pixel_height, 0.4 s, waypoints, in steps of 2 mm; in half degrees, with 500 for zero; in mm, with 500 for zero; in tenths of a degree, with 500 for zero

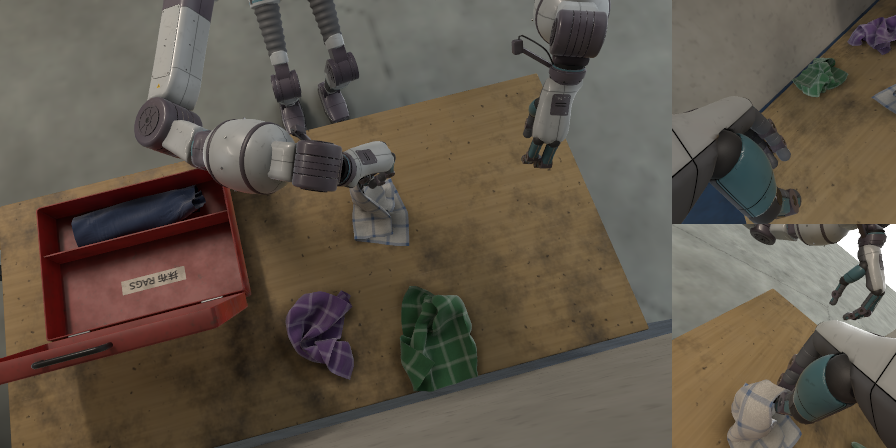R 34 1035 426, 0 100 0, 91 0 42, 0, tips 19 52 153, 29 65 155, 5 61 155. L 390 1016 491, 0 100 0, 5 0 100, 40, tips 22 -28 153, 30 -88 155, 6 -88 154. Base. Camera 2020, -3 96 29, 100 4 0

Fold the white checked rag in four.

R347166472501500500500t506534485i499477489m502488494 L529144502499500500500t500500500i500500500m500500500 B500500500
